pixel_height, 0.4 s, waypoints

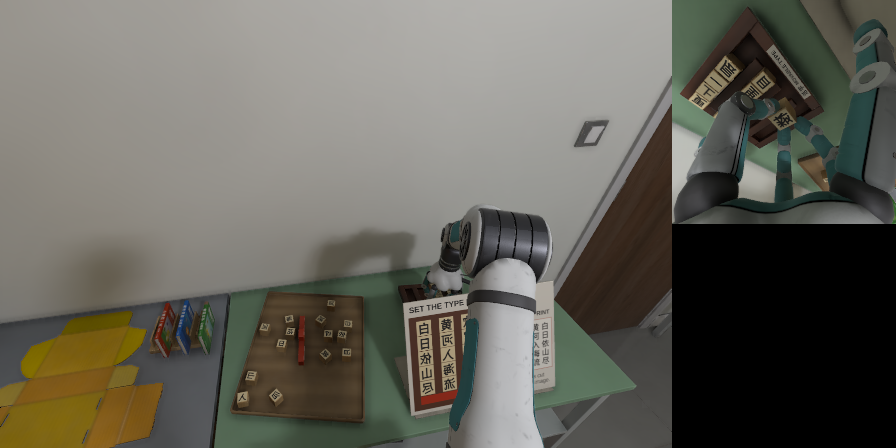R 322 770 661, -1 100 0, -100 -1 -4, 26, tips 0 -22 147, 101 -33 138, 13 17 147, -12 16 146, -101 -33 138. Base. Camera 876, 0 58 81, 100 0 0

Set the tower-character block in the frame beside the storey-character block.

R460301087500491499485t500503499i500500500m498498499r500498500l500500500 B500500500
